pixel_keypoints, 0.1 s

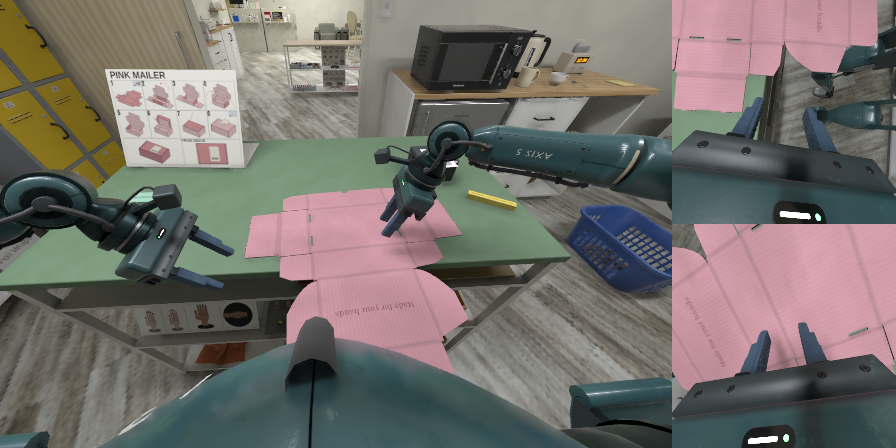R 115 -1 505, -35 67 66, 8 -68 73, 40. L -203 76 392, 57 51 65, 0 79 -61, 55. Base. Head -4 45. Camera 1288, 0 -70 -71

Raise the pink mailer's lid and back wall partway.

R569425549538498535535472532 L305559526385617502396553480 B500500500
